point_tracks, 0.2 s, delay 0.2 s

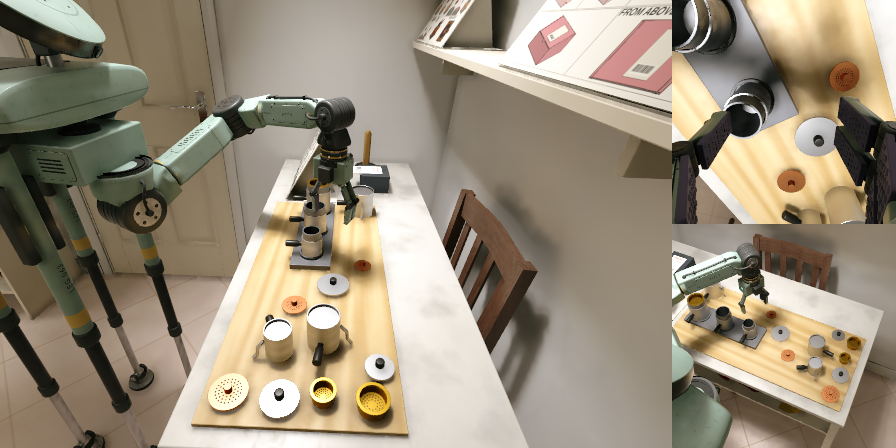R -10 -32 869, -3 85 52, 88 27 -39, 87. Base. Camera 584, 3 -86 -52
0: (332.5, 167.1, 0.806)
1: (313.6, 205.6, 0.890)
2: (349.9, 216.2, 0.848)
base: (0.000, 0.000, 0.000)

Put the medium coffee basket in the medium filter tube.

0: (339.9, 187.3, 0.727)
1: (318.6, 227.7, 0.810)
2: (359.0, 240.4, 0.768)
